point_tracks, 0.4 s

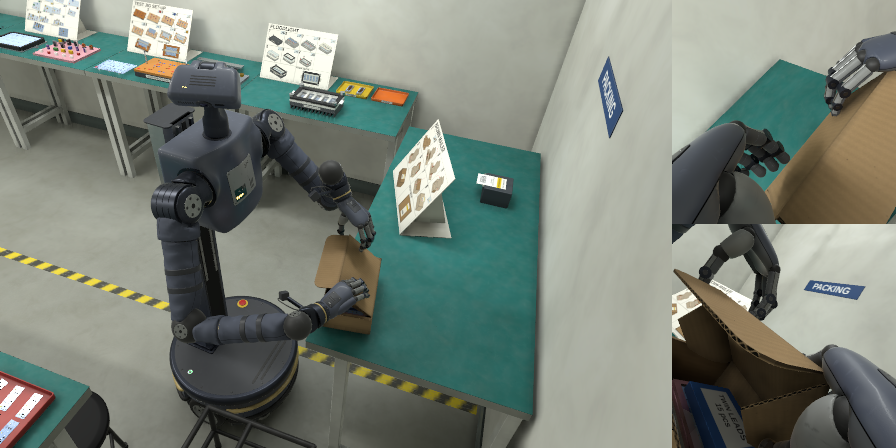R 46 207 1367, 47 21 86, 58 -80 -13, 51, tips 14 15 125, 20 82 125, 4 81 125, -13 79 121, -28 81 109. L 49 55 1436, -5 82 57, -80 -38 46, 66, tips 7 -3 123, 21 -84 126, 4 -83 125, -13 -84 122, -28 -86 109. Base. Camera 1956, 5 -76 -65
0: (330.9, 291.3, 1.264)
1: (343.5, 304.4, 1.372)
2: (358.2, 285.0, 1.362)
3: (0.014, 0.015, 0.125)
4: (0.020, 0.082, 0.125)
5: (0.004, 0.081, 0.125)
6: (-0.013, 0.079, 0.121)
7: (-0.028, 0.081, 0.109)
10: (354.4, 208.0, 1.367)
11: (339.9, 235.6, 1.456)
12: (363.0, 246.8, 1.416)
13: (0.007, -0.003, 0.123)
14: (0.021, -0.084, 0.126)
15: (0.004, -0.083, 0.125)
16: (-0.013, -0.084, 0.122)
17: (-0.028, -0.086, 0.109)
base: (0.000, 0.000, 0.000)

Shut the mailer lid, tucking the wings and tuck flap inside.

0: (331.1, 291.1, 1.268)
1: (344.0, 303.8, 1.375)
2: (357.8, 285.4, 1.366)
3: (0.016, 0.017, 0.125)
4: (0.021, 0.079, 0.125)
10: (355.8, 221.2, 1.320)
11: (339.8, 245.6, 1.410)
12: (355.3, 254.3, 1.396)
13: (0.015, -0.030, 0.122)
14: (0.021, -0.073, 0.125)
15: (0.004, -0.078, 0.124)
